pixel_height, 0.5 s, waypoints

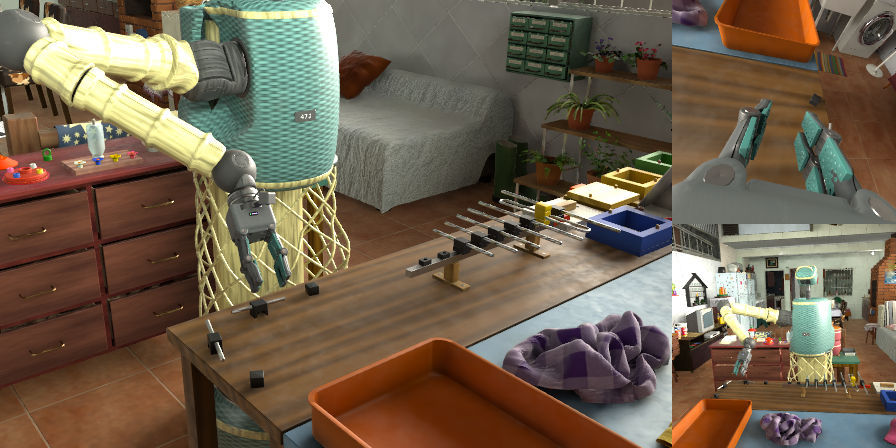R -124 586 1219, 33 66 -68, -90 0 -44, 42. Base. Camera 706, 0 37 93, 100 0 0

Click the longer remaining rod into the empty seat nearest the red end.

R211307085500507501500 B500500500
